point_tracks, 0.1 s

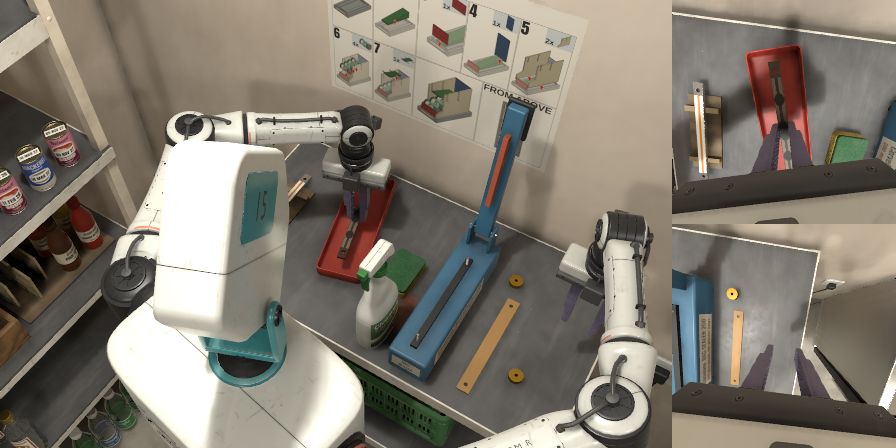R 436 170 1258, 4 60 80, 84 42 -36, 40. L 45 -23 1515, 3 61 79, 95 22 -21, 17. Camera 1253, -4 -61 -79
0: (597.2, 282.5, 1.163)
1: (564.1, 310.9, 1.269)
2: (596.4, 326.5, 1.248)
10: (355.6, 174.9, 1.420)
11: (364.5, 214.0, 1.511)
12: (348.0, 210.3, 1.519)

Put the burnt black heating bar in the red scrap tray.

0: (597.1, 282.4, 1.163)
1: (564.1, 310.9, 1.269)
2: (596.3, 326.5, 1.248)
10: (355.8, 176.6, 1.424)
11: (360.9, 214.6, 1.517)
12: (351.9, 212.6, 1.521)
